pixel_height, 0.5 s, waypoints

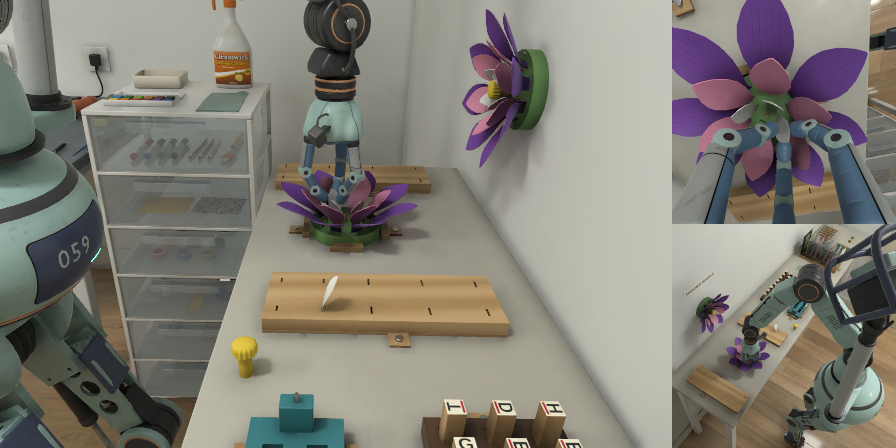R 4 305 733, 1 100 0, -71 1 71, 15, tips 0 -16 146, 14 8 147, -14 8 146. Base. Camera 365, 1 44 90, 100 -3 0

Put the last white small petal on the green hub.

R330168103500517500506t500497500i502501500m497502500
